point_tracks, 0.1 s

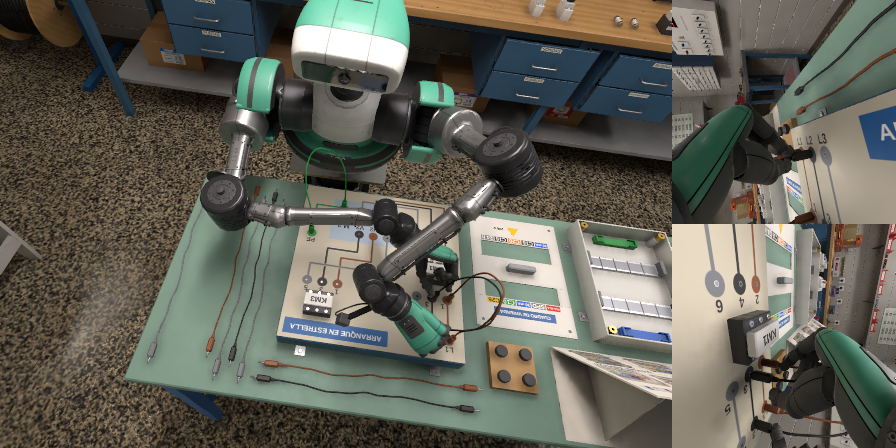R 227 144 862, 17 95 24, 94 -23 24, 13, tips 15 29 124, 15 71 127, 6 44 75, -10 40 66, -22 39 59. L 208 231 814, 60 18 78, -40 -77 49, 0, tips 9 -40 124, 16 -54 126, 6 -45 63, -10 -42 56, -22 -42 51. Base. Camera 875, 7 -55 -83
0: (431.3, 236.9, 0.833)
1: (430.9, 290.1, 0.858)
2: (444.1, 286.0, 0.866)
3: (0.015, 0.029, 0.124)
4: (0.015, 0.071, 0.127)
5: (0.006, 0.044, 0.075)
6: (-0.010, 0.040, 0.066)
7: (-0.022, 0.039, 0.059)
10: (408.3, 336.3, 0.720)
11: (431.6, 329.1, 0.819)
12: (436.7, 337.9, 0.809)
13: (0.009, -0.040, 0.124)
14: (0.016, -0.054, 0.126)
15: (0.006, -0.045, 0.063)
16: (-0.010, -0.042, 0.056)
17: (-0.022, -0.042, 0.051)
base: (0.000, 0.000, 0.000)

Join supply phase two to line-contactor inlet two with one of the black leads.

0: (431.9, 238.0, 0.833)
1: (433.2, 290.7, 0.859)
2: (442.9, 287.7, 0.865)
3: (0.015, 0.035, 0.124)
4: (0.016, 0.060, 0.126)
5: (0.006, 0.044, 0.074)
6: (-0.010, 0.040, 0.065)
7: (-0.021, 0.039, 0.059)
10: (408.8, 337.9, 0.732)
11: (431.4, 329.9, 0.831)
12: (436.3, 338.5, 0.822)
13: (0.018, -0.063, 0.115)
14: (0.022, -0.028, 0.114)
16: (-0.010, -0.043, 0.056)
